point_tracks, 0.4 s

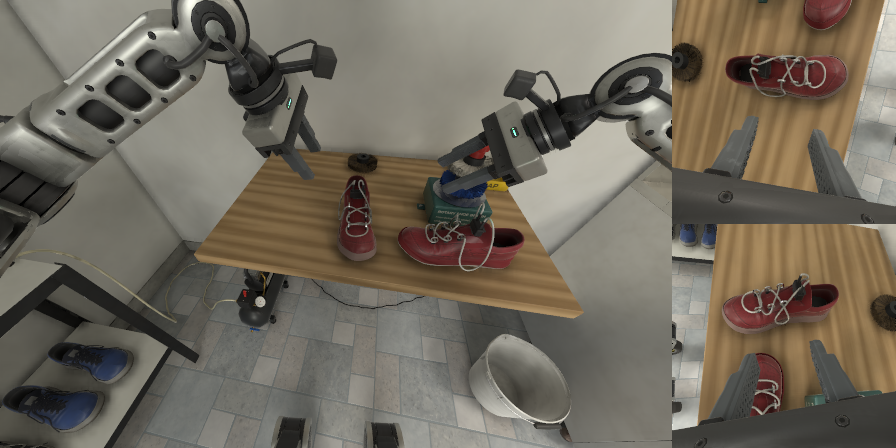R 205 -92 408, -63 29 72, 6 -91 41, 50. L -46 -113 390, 35 41 84, -16 91 -38, 50. Base. Camera 430, 0 -71 -71
0: (530.4, 134.6, 0.321)
1: (450.5, 188.6, 0.394)
2: (444.8, 157.4, 0.423)
10: (266.9, 97.2, 0.289)
11: (304.6, 174.7, 0.377)
12: (312.8, 142.5, 0.403)
base: (0.000, 0.000, 0.000)

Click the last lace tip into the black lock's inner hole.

0: (530.2, 134.4, 0.321)
1: (450.5, 188.6, 0.394)
2: (444.7, 157.5, 0.423)
10: (252.6, 94.5, 0.282)
11: (299.3, 173.0, 0.367)
12: (304.2, 140.8, 0.395)
